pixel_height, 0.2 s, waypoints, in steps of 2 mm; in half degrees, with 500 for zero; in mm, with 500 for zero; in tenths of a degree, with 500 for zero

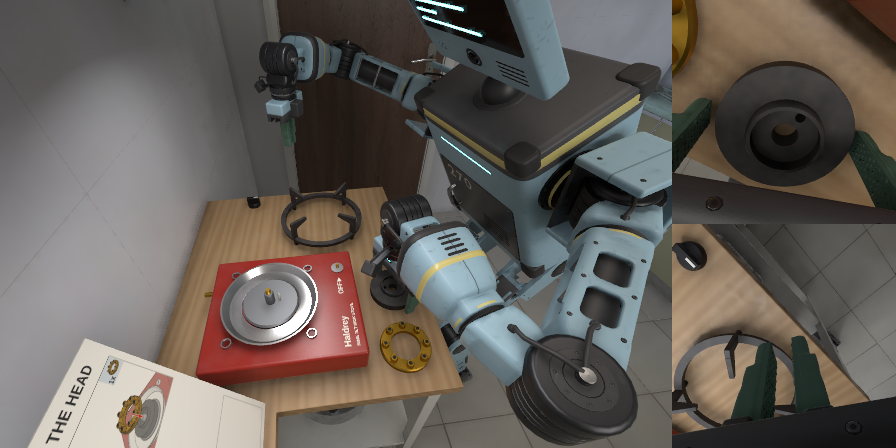R -137 396 803, 0 100 1, 38 -1 92, 14. L 117 559 411, 0 100 1, -47 -1 88, 110. Base. Camera 1415, -1 67 75, 100 2 0

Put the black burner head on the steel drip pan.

R289139509 L392286428500500500460 B500500500
